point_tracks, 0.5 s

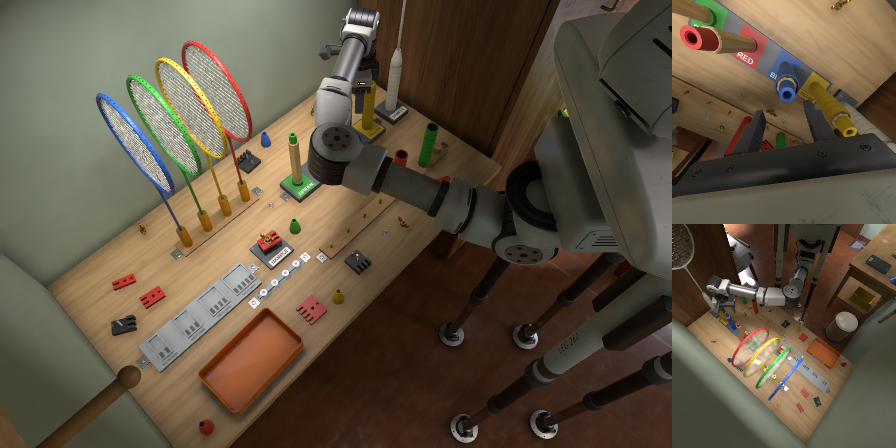R 57 -319 1235, 0 52 85, -2 -85 52, 54. Base. Camera 1092, 0 -52 -85
0: (359.6, 61.3, 1.133)
1: (358.0, 109.5, 1.216)
2: (356.7, 88.8, 1.255)
base: (0.000, 0.000, 0.000)

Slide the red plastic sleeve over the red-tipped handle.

0: (392.1, 87.8, 1.082)
1: (388.3, 136.3, 1.165)
2: (386.0, 114.0, 1.203)
